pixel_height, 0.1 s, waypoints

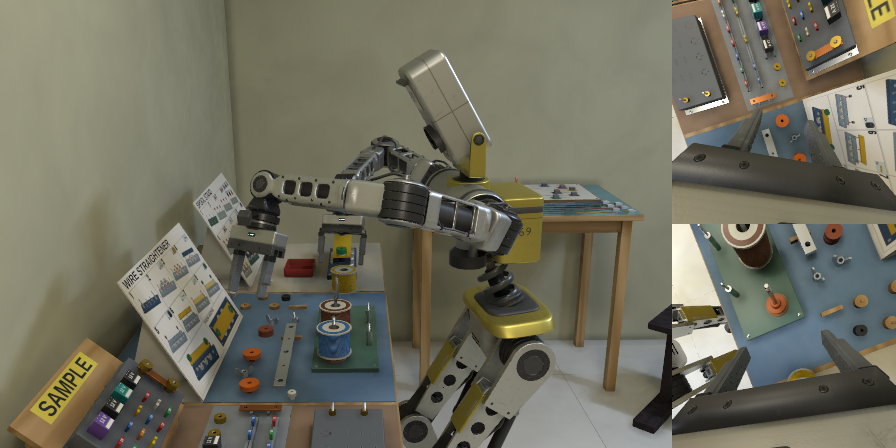R -1 605 1735, -9 90 -42, -98 -1 21, 100. L -188 495 1255, -22 91 -36, -85 0 52, 59. Base. Camera 733, -1 28 96, 100 2 0

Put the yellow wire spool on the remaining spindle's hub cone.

R341255121501500500500 L246287239500501500500 B500500500
